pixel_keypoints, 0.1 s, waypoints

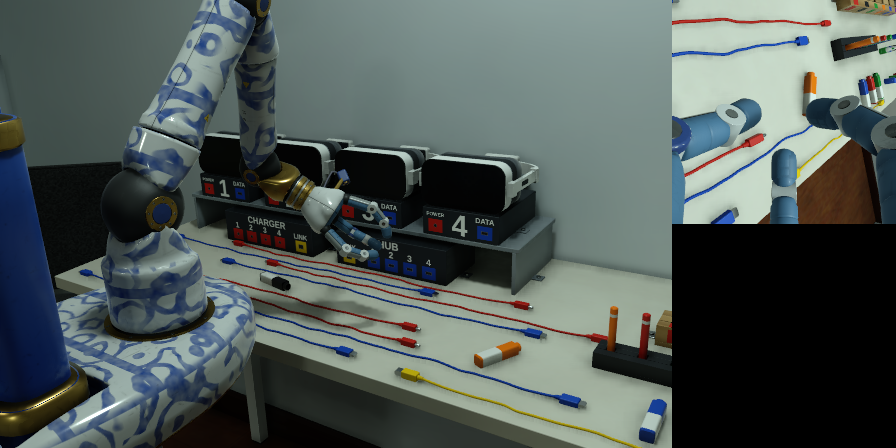R 73 34 1254, 84 55 2, 9 -10 -99, 34, tips 0 -25 147, 22 12 147, -22 13 147. Base. Camera 612, -6 -94 -33

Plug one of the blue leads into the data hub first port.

R473499507526555500528554504t500500500i499500500m501500500 B500500500
